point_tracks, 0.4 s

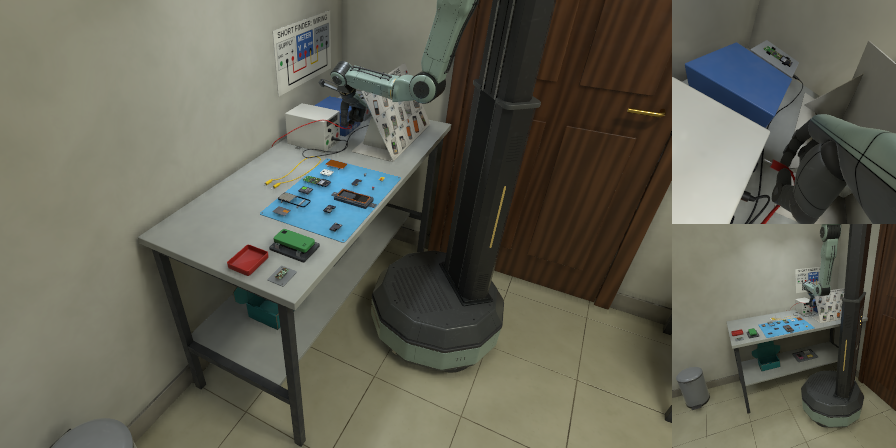R 53 -405 1892, -12 87 47, 60 -31 74, 0, tips 23 45 128, 26 68 130, 8 54 76, -14 52 67. Base. Camera 1668, -1 -81 -59
0: (351.6, 97.3, 1.835)
1: (346.2, 126.5, 1.885)
2: (348.9, 125.7, 1.899)
3: (0.023, 0.045, 0.128)
4: (0.026, 0.068, 0.130)
5: (0.008, 0.054, 0.076)
6: (-0.014, 0.052, 0.067)
base: (0.000, 0.000, 0.000)

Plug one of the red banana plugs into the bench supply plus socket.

0: (348.3, 76.8, 1.779)
1: (343.8, 107.3, 1.833)
2: (346.4, 106.3, 1.848)
3: (0.025, 0.062, 0.118)
4: (0.027, 0.051, 0.120)
